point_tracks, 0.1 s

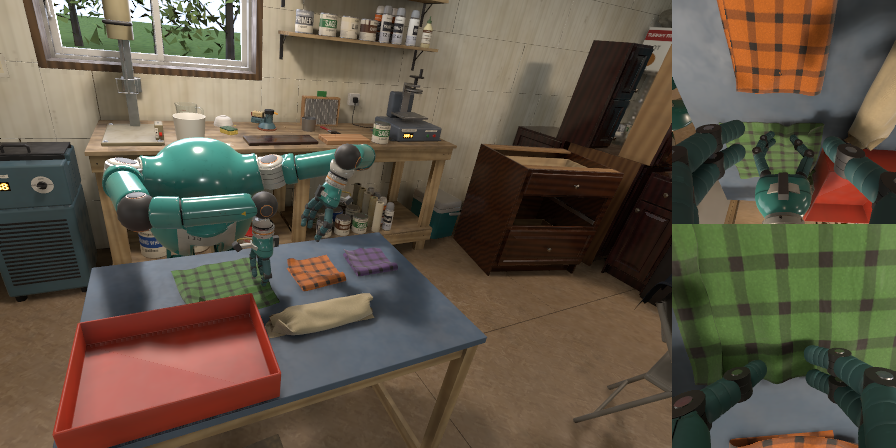R -219 155 1082, -13 87 47, -46 -47 75, 32, tips 0 -24 144, 12 25 146, -12 26 146. L -68 16 1086, -43 86 27, 42 45 -78, 67, tips 0 43 145, 12 -42 146, -12 -42 146. Base. Camera 689, 11 -88 -46
0: (261.7, 241.2, 1.026)
1: (263.1, 281.2, 1.063)
2: (257.6, 270.9, 1.102)
3: (0.000, -0.024, 0.144)
4: (0.012, 0.025, 0.146)
5: (-0.012, 0.026, 0.146)
10: (329.2, 192.3, 1.054)
11: (317.5, 235.4, 1.052)
12: (306.5, 221.6, 1.121)
13: (0.000, 0.043, 0.145)
14: (0.012, -0.042, 0.146)
15: (-0.012, -0.042, 0.146)
base: (0.000, 0.000, 0.000)

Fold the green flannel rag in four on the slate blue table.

0: (261.1, 239.7, 1.028)
1: (262.5, 279.6, 1.066)
2: (257.2, 269.3, 1.105)
3: (0.000, -0.027, 0.145)
4: (0.012, 0.025, 0.147)
5: (-0.012, 0.025, 0.147)
10: (329.2, 192.3, 1.054)
11: (317.5, 235.5, 1.052)
12: (306.4, 221.6, 1.121)
15: (-0.012, -0.042, 0.147)
